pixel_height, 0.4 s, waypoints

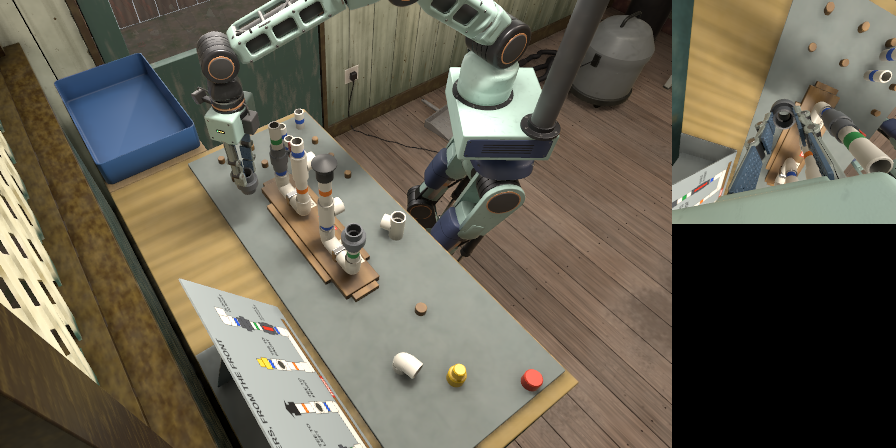R -213 753 735, 0 100 0, 31 0 95, 33. Base. Camera 926, -1 79 61, 100 1 0

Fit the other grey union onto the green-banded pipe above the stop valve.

R245115305500500500467 B500500500
